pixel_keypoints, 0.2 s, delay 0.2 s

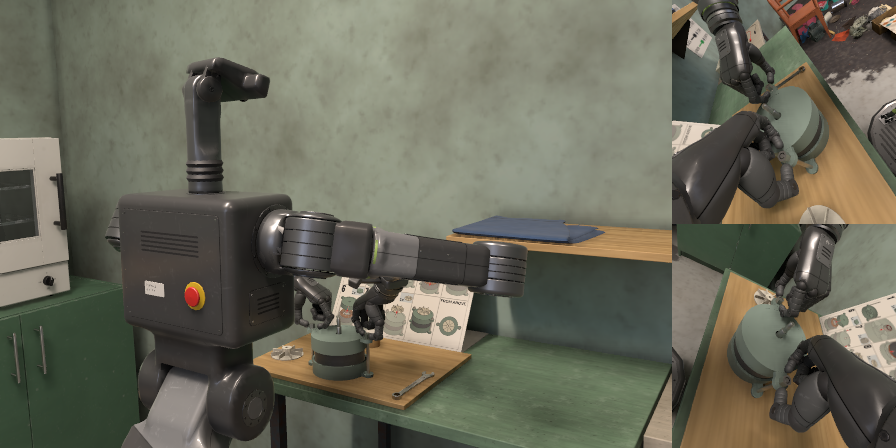R 75 268 1514, 3 99 15, -51 -11 85, 12, tips 17 28 106, 17 66 108, 6 43 74, -9 39 64, -21 39 57. L -55 259 1602, 2 99 15, -89 -5 45, 12, tips 17 -28 106, 17 -66 108, 6 -44 73, -10 -40 65, -21 -39 57. Base. Camera 595, -2 -99 -15

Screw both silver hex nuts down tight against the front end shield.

R529594500536670507525669494t500500500i500500500m500500500r500501502l500500502 L474584500471656494481655506t500500500i500500500m500500500r500500500l500500501 B500500500
